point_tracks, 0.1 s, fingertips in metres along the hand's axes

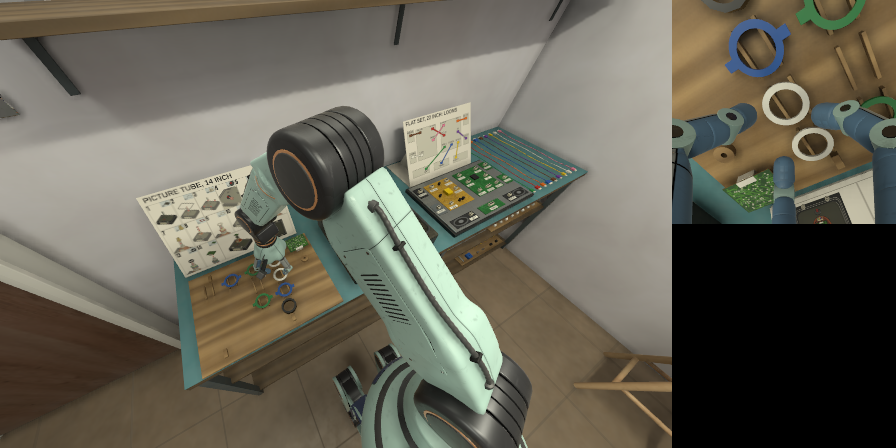R -194 140 741, 0 64 77, -84 -41 35, 48, tips 0 -32 147, 28 16 146, -28 16 147. Base. Camera 738, 0 -63 -77
0: (267.9, 244.8, 0.648)
1: (284.3, 270.2, 0.729)
2: (268.8, 260.4, 0.752)
3 thumb: (0.000, -0.032, 0.147)
4 index: (0.028, 0.016, 0.146)
5 middle: (-0.028, 0.016, 0.147)
base: (0.000, 0.000, 0.000)

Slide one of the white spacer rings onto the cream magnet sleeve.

0: (268.8, 247.4, 0.658)
1: (284.7, 272.1, 0.739)
2: (269.3, 262.4, 0.762)
